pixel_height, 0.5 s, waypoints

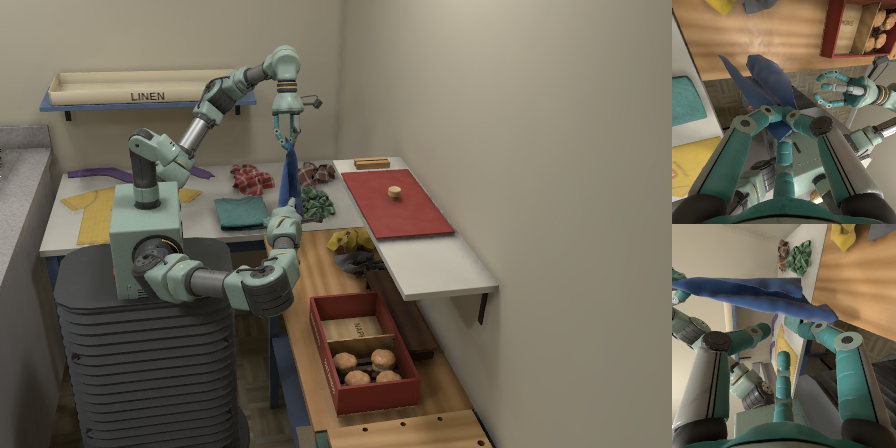R -105 897 1650, -5 31 95, -33 89 -31, 36, tips 0 -26 147, 23 13 146, -23 13 147. L -105 747 1823, 8 94 -34, 66 -30 -68, 0, tips 0 4 148, 6 -4 148, -8 -4 149. Base. Camera 1156, 2 49 87, 100 -4 0

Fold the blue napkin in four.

R285215259500500500499t500499500i500500500m500500500 L289143409500500500534t500476484i470518475m531518475 B500500500
